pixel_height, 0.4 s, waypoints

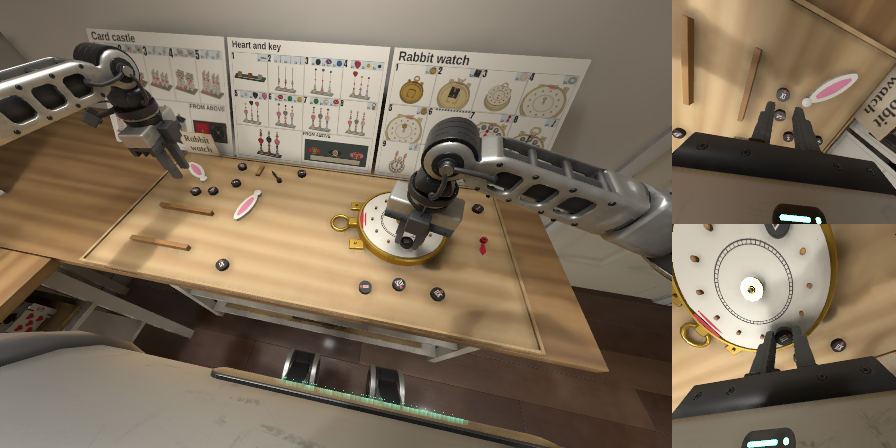R 144 378 244, 0 100 0, 90 0 -43, 24. L -375 349 428, 0 100 0, 4 0 100, 26. Base. Head 10 53. Camera 439, 0 80 60, 100 0 0

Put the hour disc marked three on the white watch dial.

R405242047499499500476 B500500500
